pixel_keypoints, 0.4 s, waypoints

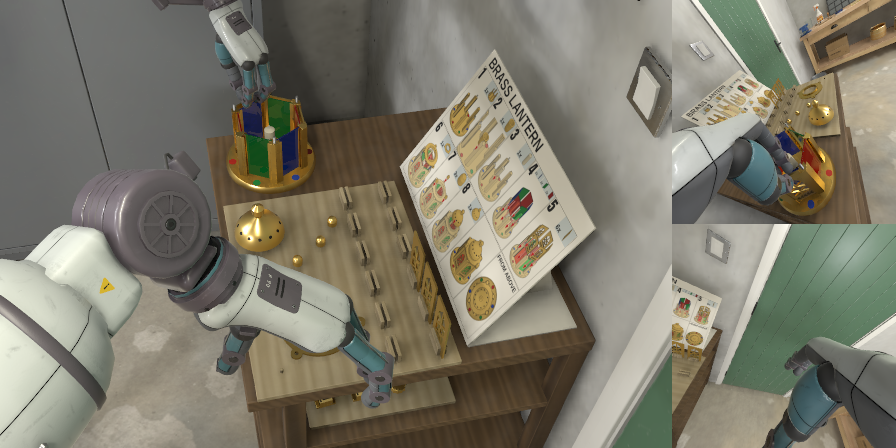R -35 142 779, -2 66 75, 99 11 -7, 119, tips 21 -14 152, 30 130 154, 6 130 155. L -168 -243 1505, 2 70 72, -71 -50 51, 2, tips 21 -45 152, 30 -67 155, 6 -67 154. Base. Camera 1109, 2 -66 -75

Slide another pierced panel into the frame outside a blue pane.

R462606500t500500500m500500500 L404225500403300504418314496t500510501i500488500m500488501 B500500500
